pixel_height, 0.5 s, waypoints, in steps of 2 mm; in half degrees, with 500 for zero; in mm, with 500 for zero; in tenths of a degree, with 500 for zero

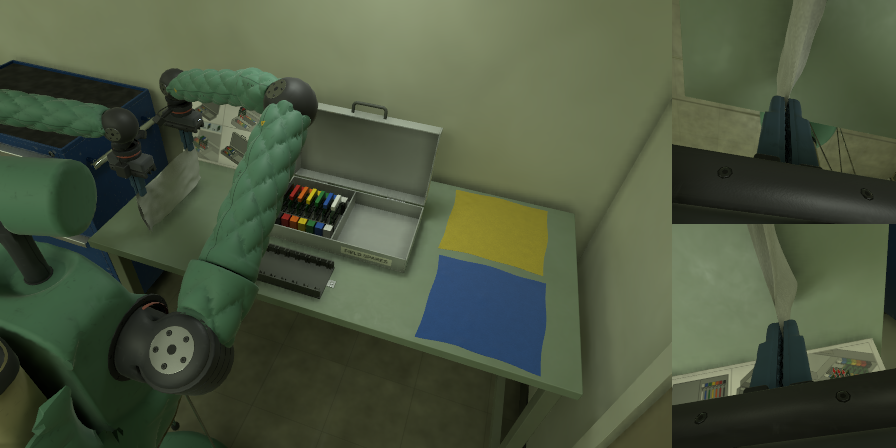R -439 825 1232, -1 100 0, -94 -1 33, 2. L -519 826 1006, -1 100 0, 94 1 -33, 2. Base. Camera 1835, 2 68 73, 100 -3 0

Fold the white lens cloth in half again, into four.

R199154492504501512503 L153200492504500512498 B500500501
